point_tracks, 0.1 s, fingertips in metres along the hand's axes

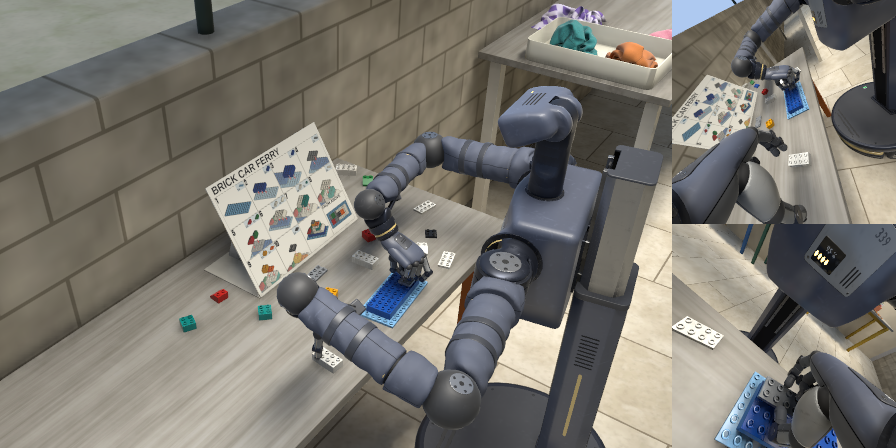R 180 136 1797, 2 82 57, 86 28 -44, 16, tips 17 25 107, 18 67 108, 6 45 63, -10 42 56, -22 42 51. L -22 225 1449, 0 82 57, -28 55 -79, 76, tips 15 -1 124, 24 -93 125, 6 -93 125, -10 -40 66, -21 -39 60. Base. Camera 1177, 0 -82 -57
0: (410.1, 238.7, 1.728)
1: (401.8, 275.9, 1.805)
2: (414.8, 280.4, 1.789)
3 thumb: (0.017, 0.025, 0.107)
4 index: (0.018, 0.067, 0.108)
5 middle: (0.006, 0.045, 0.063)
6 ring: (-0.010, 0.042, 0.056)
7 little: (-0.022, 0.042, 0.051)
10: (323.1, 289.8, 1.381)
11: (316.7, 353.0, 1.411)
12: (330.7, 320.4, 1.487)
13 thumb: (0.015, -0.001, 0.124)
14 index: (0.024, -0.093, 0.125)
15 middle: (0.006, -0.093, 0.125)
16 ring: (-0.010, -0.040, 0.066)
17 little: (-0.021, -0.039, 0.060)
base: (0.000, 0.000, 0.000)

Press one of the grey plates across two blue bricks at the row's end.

0: (408.0, 241.0, 1.728)
1: (403.7, 278.1, 1.803)
2: (411.2, 280.7, 1.794)
3 thumb: (0.018, 0.030, 0.105)
4 index: (0.019, 0.061, 0.105)
5 middle: (0.006, 0.044, 0.063)
6 ring: (-0.011, 0.042, 0.056)
10: (323.3, 289.7, 1.381)
11: (316.8, 352.9, 1.411)
12: (330.8, 320.4, 1.487)
16 ring: (-0.010, -0.040, 0.065)
17 little: (-0.022, -0.039, 0.059)
